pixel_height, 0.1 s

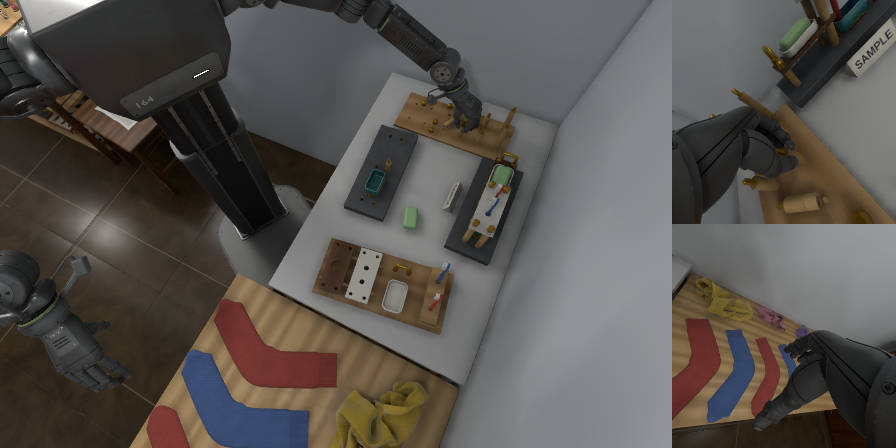R -429 641 57, 0 100 0, 54 0 -84, 81, tips 13 -10 103, 18 89 104, 3 90 105, -11 90 102, -24 88 86. L 301 926 697, 0 100 1, -84 0 55, 8, tips 13 -27 104, 19 -47 105, 5 -50 106, -8 -33 51, -18 -33 46. Base. Camera 978, -7 92 40, 100 8 0

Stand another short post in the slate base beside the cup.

R113349337500500500500 L462126054500500500492t500491497i499503499m500507497r500500498l500500498 B500500500
